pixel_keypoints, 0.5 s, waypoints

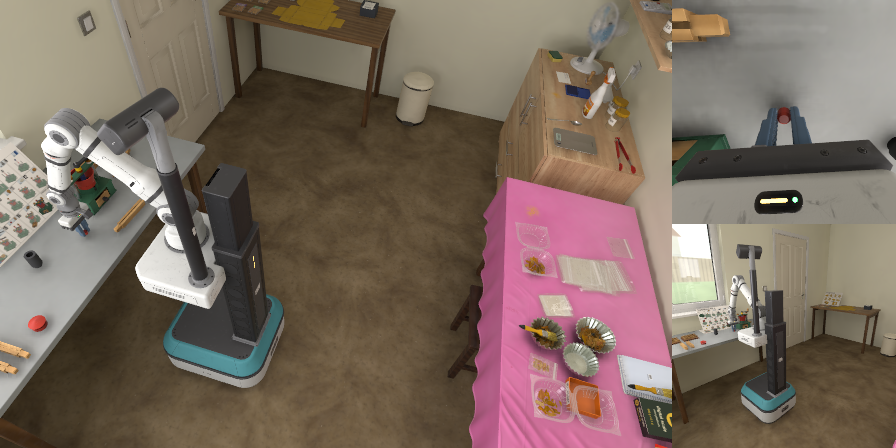R -1022 30 1726, -6 64 77, -27 73 -63, 17. Base. Camera 1441, 7 -64 -77

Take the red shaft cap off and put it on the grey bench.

R238483506252510503250515509 B500500500
